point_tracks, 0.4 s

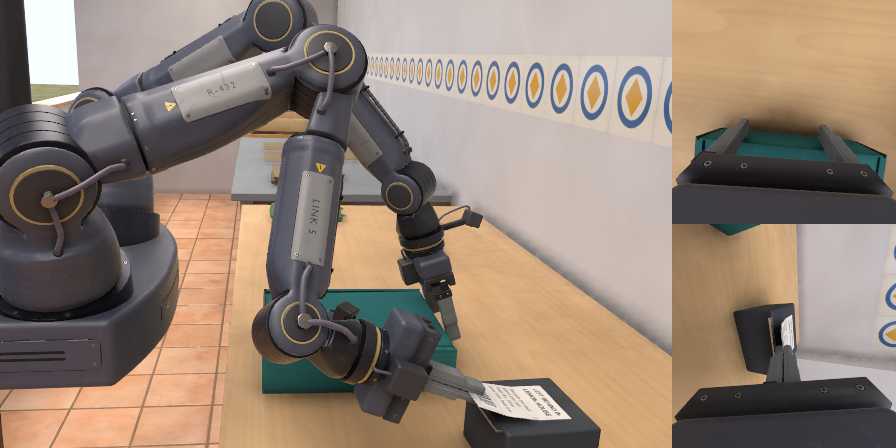R 152 188 748, 90 35 26, 40 -90 -16, 0. L 171 151 1059, 27 92 27, 12 25 -96, 100. Base. Camera 458, 3 -97 -25
0: (375.9, 356.9, 0.717)
1: (465.7, 396.3, 0.750)
2: (473.4, 381.1, 0.746)
10: (423.9, 249.0, 1.027)
11: (452.4, 332.5, 1.002)
12: (431.8, 303.6, 1.117)
base: (0.000, 0.000, 0.000)

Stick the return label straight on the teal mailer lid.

0: (386.1, 332.7, 0.713)
1: (471.3, 380.9, 0.746)
2: (480.3, 366.1, 0.743)
10: (423.7, 248.9, 1.027)
11: (452.3, 332.3, 1.002)
12: (431.6, 303.6, 1.117)
